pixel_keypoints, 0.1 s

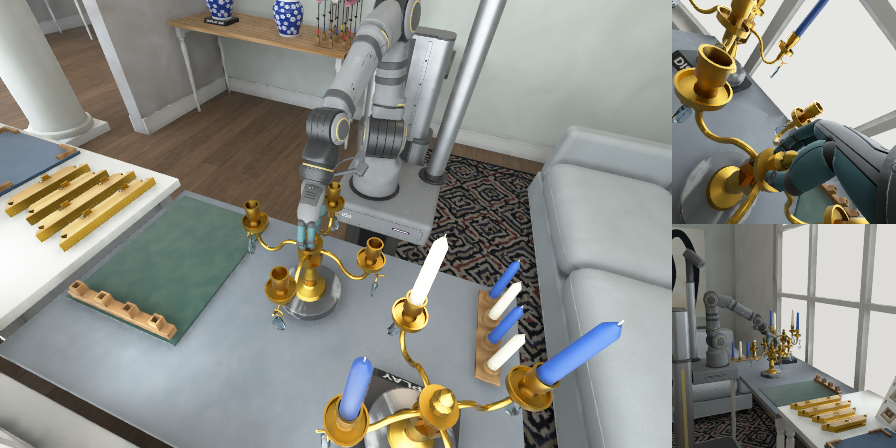R -49 28 633, -6 71 71, -33 65 -68, 20, tips 13 24 104, 20 56 105, 6 58 105. Base. Camera 656, 7 -71 -70

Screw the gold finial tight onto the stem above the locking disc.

R475450500480515489470525511t501511497i499494498m499491497 B500500500
